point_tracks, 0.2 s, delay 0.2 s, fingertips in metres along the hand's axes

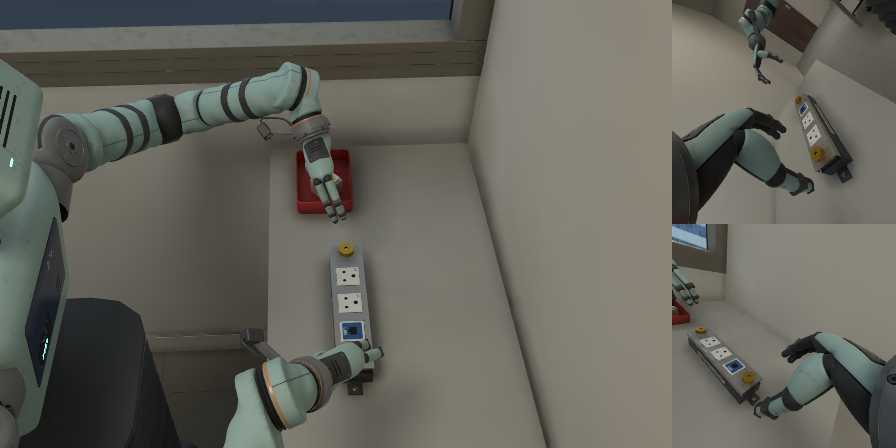R 3 188 973, -6 22 97, 93 -33 14, 70, tips 13 -2 104, 18 80 105, 4 81 105. L -7 -36 1212, 30 76 58, -20 -55 81, 70, tips 13 2 104, 18 -81 105, 3 -81 105. Base. Camera 1011, 1 -67 -74
0: (343.8, 356.9, 0.856)
1: (306.4, 372.1, 0.967)
2: (367.8, 348.5, 0.979)
3 thumb: (0.013, -0.002, 0.104)
4 index: (0.018, 0.080, 0.105)
5 middle: (0.004, 0.081, 0.105)
10: (308.1, 144.3, 1.142)
11: (325.6, 188.6, 1.249)
12: (336.1, 216.3, 1.175)
13 thumb: (0.013, 0.002, 0.104)
14 index: (0.018, -0.081, 0.105)
15 middle: (0.003, -0.081, 0.105)
base: (0.000, 0.000, 0.000)

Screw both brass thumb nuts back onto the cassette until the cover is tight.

0: (345.1, 356.4, 0.858)
1: (307.1, 371.3, 0.969)
2: (368.5, 347.8, 0.981)
4 index: (0.018, 0.081, 0.105)
10: (289.7, 131.4, 1.139)
11: (310.6, 179.4, 1.242)
12: (338.9, 192.1, 1.171)
